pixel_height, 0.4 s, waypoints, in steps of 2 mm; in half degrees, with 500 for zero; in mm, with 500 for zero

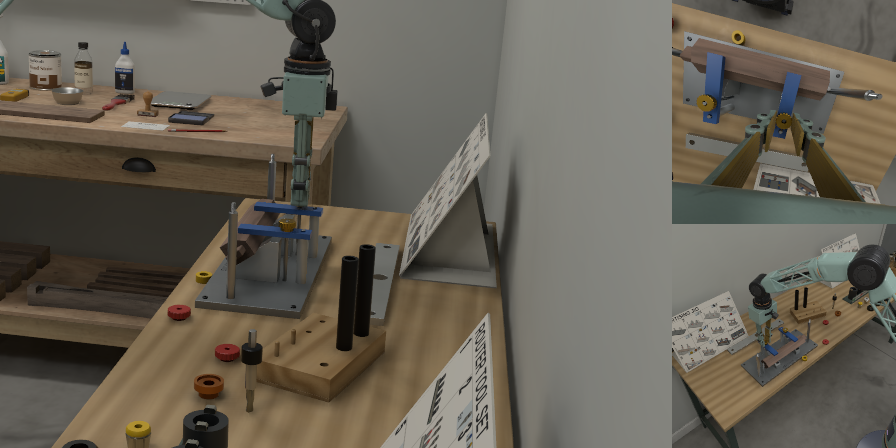R -36 557 1945, 0 100 0, 4 0 100, 30. Camera 1558, 2 30 95, 100 -6 0

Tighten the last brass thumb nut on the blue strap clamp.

R300191500500563500470
